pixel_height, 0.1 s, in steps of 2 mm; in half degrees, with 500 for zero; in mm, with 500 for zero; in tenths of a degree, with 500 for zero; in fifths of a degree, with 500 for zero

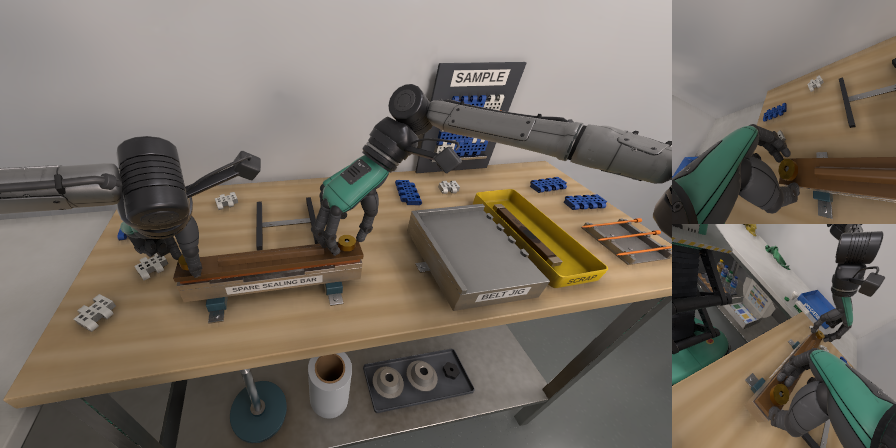R 28 343 380, 0 100 -1, -89 -1 -46, 37, tips 15 21 124, 24 73 126, 6 73 125, -10 41 66, -21 39 59. L -218 346 331, 1 100 1, 66 0 -75, 38, tips 15 -20 124, 23 -73 125, 6 -74 125, -10 -40 66, -21 -39 59. Base. Head -12 31. Camera 1294, 2 63 77, 100 -3 0

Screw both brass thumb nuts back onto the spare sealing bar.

R346238475501443500501t500500500m500500500r500500500l500500500 L187258474499443500500t500500500i500500500m500500500r500500499l500500500 B500500500
